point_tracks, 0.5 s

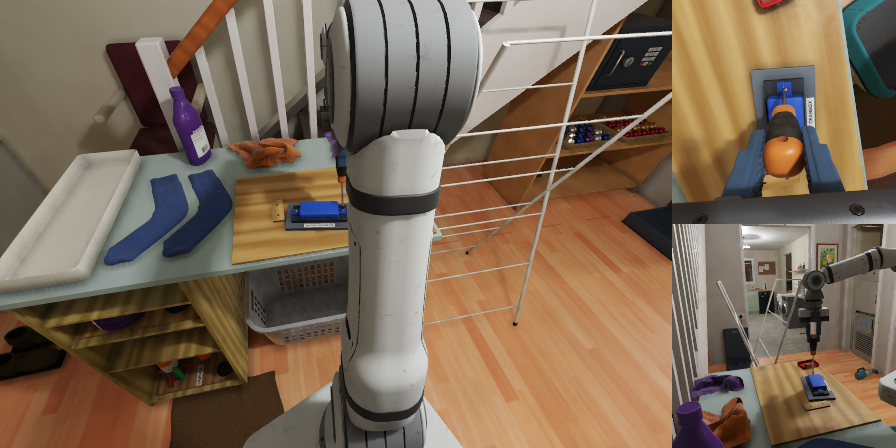R 13 -152 683, 1 72 70, 4 70 -72, 27. Camera 567, 0 -71 -70
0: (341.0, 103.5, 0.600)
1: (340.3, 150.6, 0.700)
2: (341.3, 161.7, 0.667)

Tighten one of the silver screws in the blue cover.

0: (341.6, 104.3, 0.602)
1: (348.3, 154.1, 0.693)
2: (334.4, 158.8, 0.679)
